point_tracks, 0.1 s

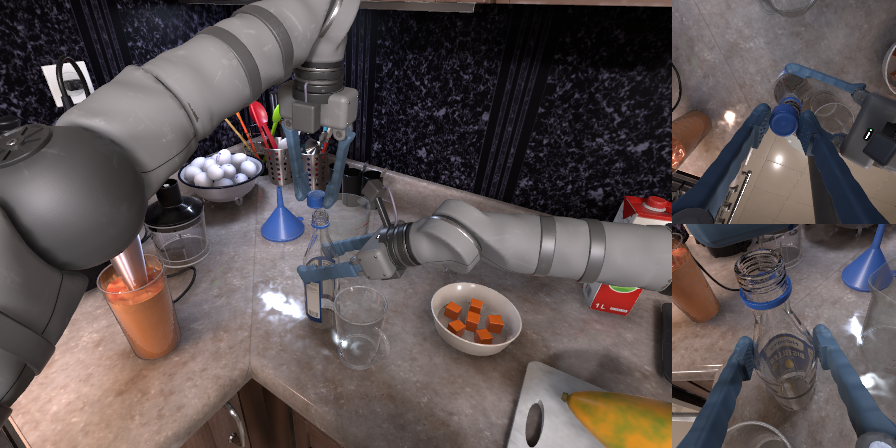R -28 66 646, -74 20 64, 50 -47 73, 62. L -30 -48 575, -5 81 59, 91 27 -30, 30. Camera 538, 0 -84 -54
0: (374.9, 250.1, 0.569)
1: (306.1, 273.9, 0.616)
2: (331.0, 248.3, 0.676)
10: (316.9, 116.8, 0.504)
11: (330.1, 196.0, 0.567)
12: (301.5, 188.2, 0.582)

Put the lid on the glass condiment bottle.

0: (374.8, 249.8, 0.569)
1: (307.6, 272.2, 0.619)
2: (329.7, 249.6, 0.672)
10: (321.1, 124.2, 0.508)
11: (325.9, 200.0, 0.575)
12: (314.1, 196.9, 0.581)
